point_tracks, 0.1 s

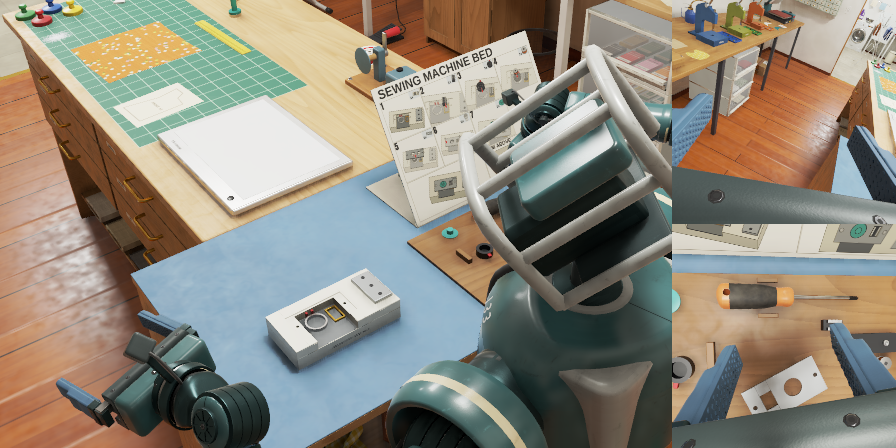R 367 -114 1649, -3 46 89, 68 -64 36, 72. L -259 149 960, -74 -20 64, 62 -56 55, 110. Base. Camera 1082, -8 -79 -60
0: (536.4, 131.0, 1.543)
1: (507.4, 179.7, 1.633)
2: (535.6, 150.9, 1.666)
10: (174.1, 387.5, 0.884)
11: (150.8, 317.5, 0.995)
12: (63.5, 391.3, 0.925)
base: (0.000, 0.000, 0.000)

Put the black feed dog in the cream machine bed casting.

0: (543.1, 121.3, 1.596)
1: (517.1, 174.9, 1.673)
2: (549.1, 153.4, 1.707)
10: (174.0, 387.2, 0.884)
11: (150.7, 317.3, 0.996)
12: (63.5, 391.1, 0.925)
